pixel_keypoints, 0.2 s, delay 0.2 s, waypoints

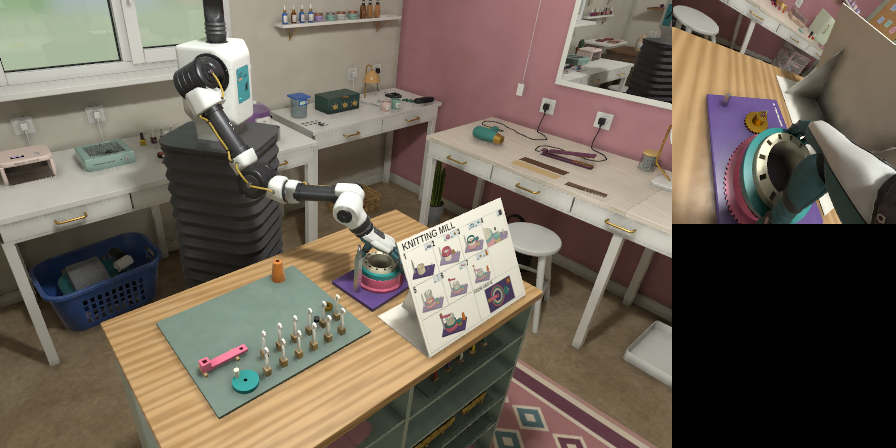R 134 122 1398, -2 86 51, 100 4 -2, 96, tips 15 -23 117, 21 115 119, 4 114 121, -12 110 120, -28 107 100. Base. Camera 1672, 2 -86 -51

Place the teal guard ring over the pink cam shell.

R546508500525558500560560500t499500500i500499500m500500501r501500499l500500500 B500501500
